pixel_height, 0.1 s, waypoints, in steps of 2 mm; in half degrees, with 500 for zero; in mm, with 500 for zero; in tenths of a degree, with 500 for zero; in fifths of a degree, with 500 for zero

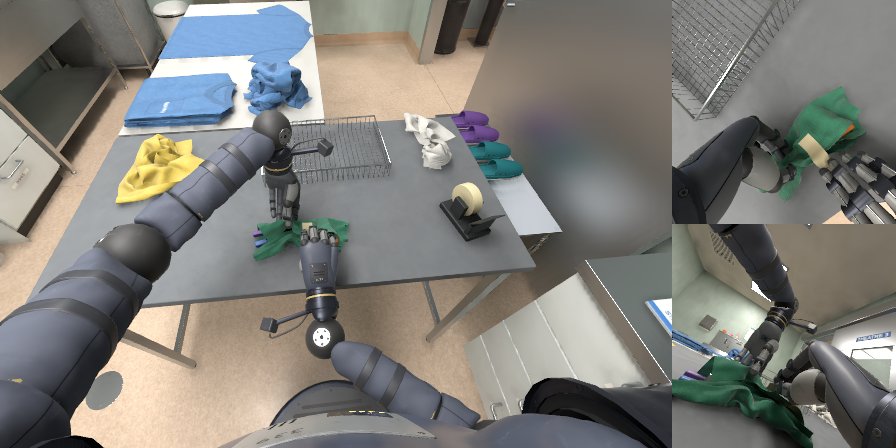R -64 534 352, -16 42 89, 2 -90 43, 0, tips 15 41 125, 21 51 126, 5 49 126, -13 47 122, -28 49 110. L -110 547 402, -5 73 -68, -5 -68 -73, 13, tips 15 -30 124, 21 -57 125, 4 -58 125, -13 -52 122, -27 -58 109. Base. Head -6 54. Camera 1438, 0 81 58, 100 0 0

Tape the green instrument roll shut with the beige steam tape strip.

R306234452500500500500t502523491i498487495m500493497r500500500l500500500 L288220446493499501499t500499500i500499500m500500500r500499500l500500500 B500500500 E499500
